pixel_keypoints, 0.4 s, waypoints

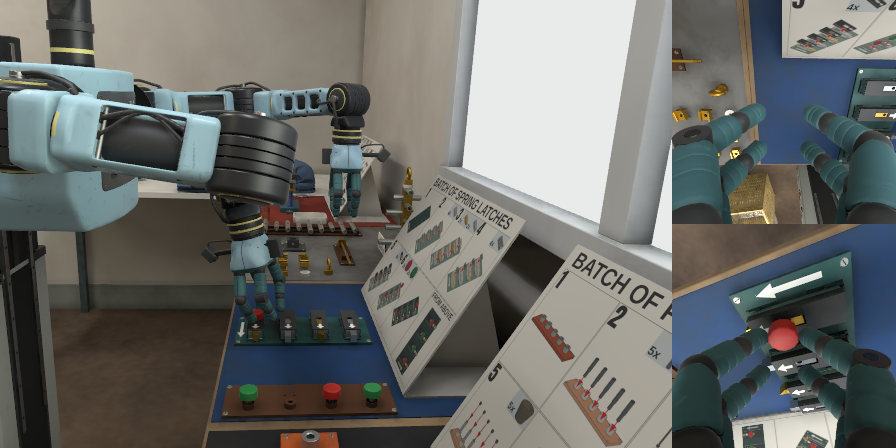R -122 149 925, 20 96 18, 23 -22 95, 24, tips 18 -21 131, 19 20 131, -19 20 131, -19 -20 131. L 16 -34 1116, -4 97 23, 10 23 -97, 30, tips 19 23 131, 19 -23 131, -19 -23 131, -19 23 131. Base. Camera 419, 4 -97 -24

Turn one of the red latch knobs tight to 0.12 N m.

R415528503423634501435623493t500503500i500496499m500494499r500506500 L509389500508478497505471503t500501500i500500500m500500500 B500500500
